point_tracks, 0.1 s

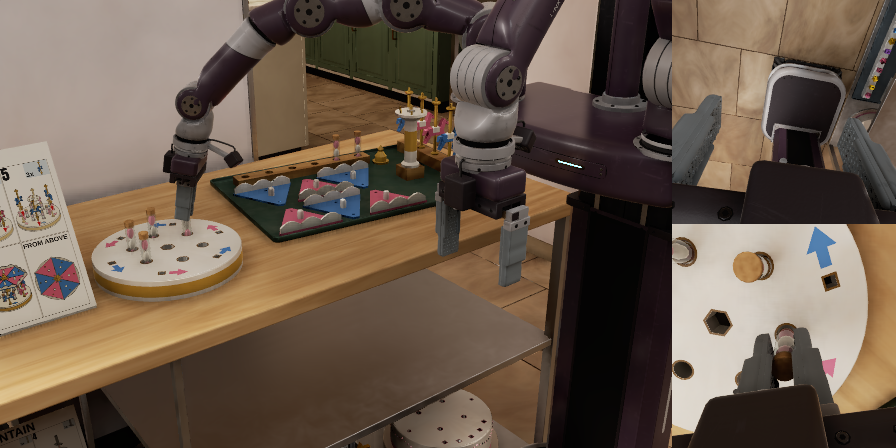R -295 -25 1525, -17 90 40, 7 -40 92, 17. L 173 42 956, 3 92 40, -58 -31 75, 94. Base. Camera 1466, -2 -92 -40
0: (189.4, 152.6, 1.477)
1: (180.9, 213.9, 1.508)
2: (185.6, 206.6, 1.542)
10: (481.7, 164.5, 0.908)
11: (444.7, 242.3, 0.999)
12: (512.0, 274.4, 0.913)
base: (0.000, 0.000, 0.000)

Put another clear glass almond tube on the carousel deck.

0: (190.0, 155.3, 1.479)
1: (181.9, 215.7, 1.514)
2: (185.7, 209.8, 1.541)
10: (481.8, 164.5, 0.908)
11: (444.7, 242.3, 0.999)
12: (512.0, 274.4, 0.913)
